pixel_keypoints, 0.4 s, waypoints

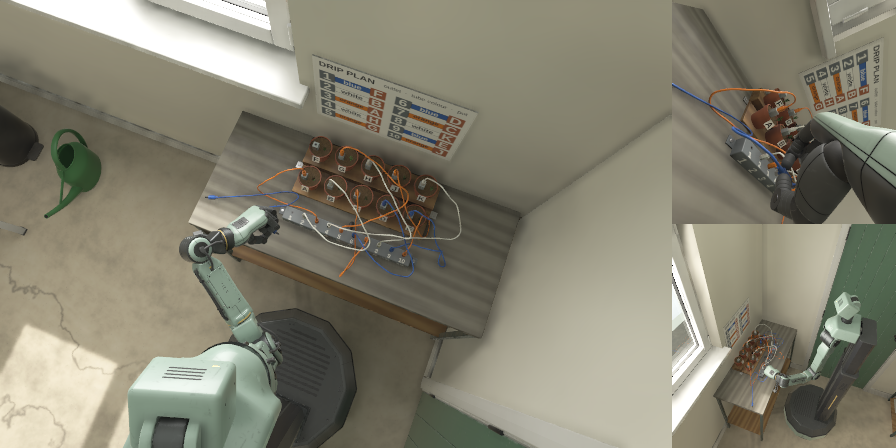R -187 18 1443, 56 29 78, 51 -86 -6, 1, tips 22 41 130, 24 68 131, 8 55 76, -13 52 67. Base. Camera 1519, 0 -24 -97

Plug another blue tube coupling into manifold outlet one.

R406486472431499481434494480t502510495i502492496m500500500r500500500
